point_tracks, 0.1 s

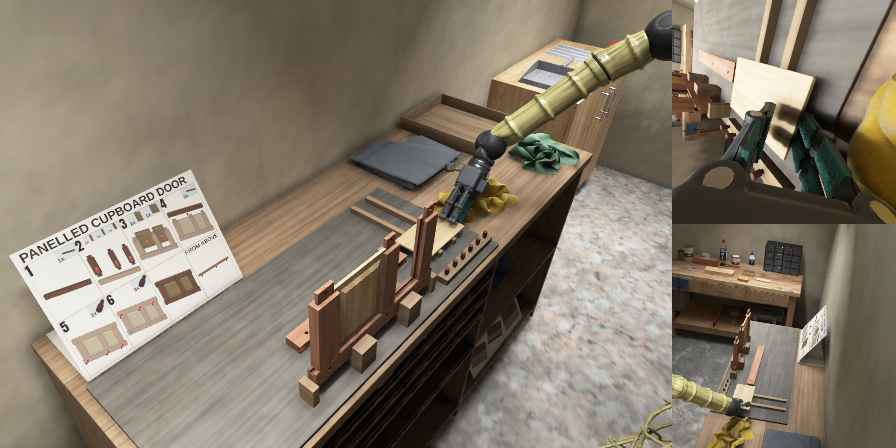R 324 -18 1443, -48 88 0, 46 25 85, 34. Base. Camera 918, 0 -79 -61
0: (470.9, 178.9, 1.444)
1: (447.9, 213.9, 1.420)
2: (453.0, 218.9, 1.466)
base: (0.000, 0.000, 0.000)

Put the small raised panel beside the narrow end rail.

0: (470.8, 178.7, 1.442)
1: (448.0, 213.8, 1.420)
2: (452.2, 218.3, 1.459)
